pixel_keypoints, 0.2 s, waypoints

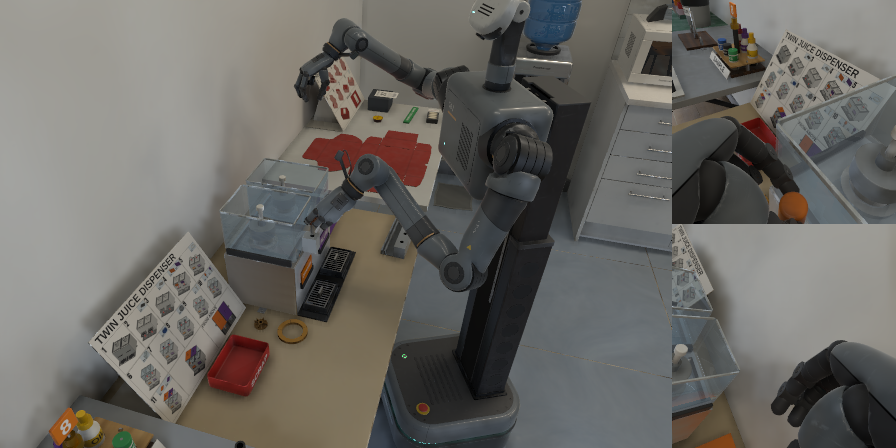R -76 -411 1603, -8 82 56, -93 13 -33, 31, tips 16 23 123, 26 70 125, 6 71 124, -13 40 66. L -62 -12 1382, -45 40 80, 53 -60 60, 7, tips 16 -29 123, 25 -61 124, 6 -45 63, -14 -43 56. Base. Camera 1115, 1 -81 -59

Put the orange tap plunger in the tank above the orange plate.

R478253500484308501467309499t500500500i500499500r500500500 L497467504480492501475499505t505475491i498523490m500500500r500500500 B500500500
